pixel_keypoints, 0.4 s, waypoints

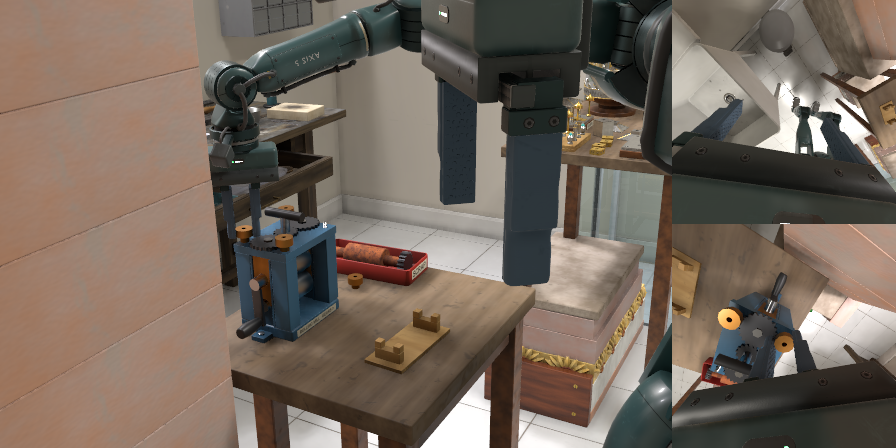R -134 6 1151, 5 94 34, -99 9 -11, 24. L 81 -4 424, 4 94 35, -12 -34 93, 110. Base. Camera 561, -4 -94 -35

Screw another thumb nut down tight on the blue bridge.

R399385500411507492401503507 L654144500 B500500500
